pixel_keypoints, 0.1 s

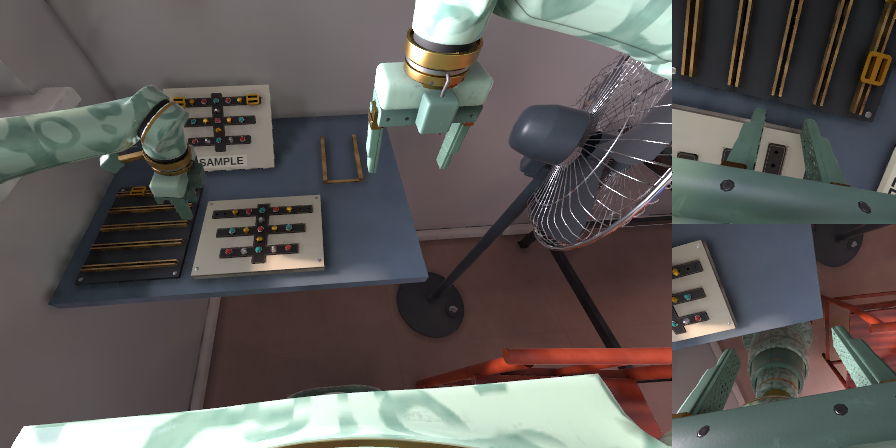R 100 -89 376, 0 56 83, 100 -6 4, 90. L -310 -39 569, -20 56 81, -8 -83 55, 35. Base. Camera 506, 0 -55 -83

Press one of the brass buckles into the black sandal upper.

R597271500 L319389536345438533339467536 B500500500
